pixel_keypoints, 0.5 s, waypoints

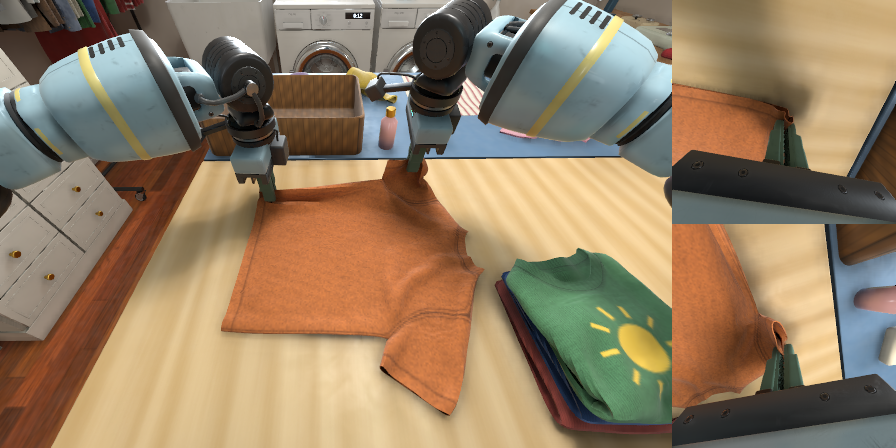R 143 -113 503, 2 53 85, 4 -85 53, 3. L -123 -59 505, 0 62 79, 5 -78 62, 3. Base. Camera 1172, 0 -67 -75

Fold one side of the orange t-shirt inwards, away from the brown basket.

R603326387581419426580407418 L412380441433447468430459479 B500500500
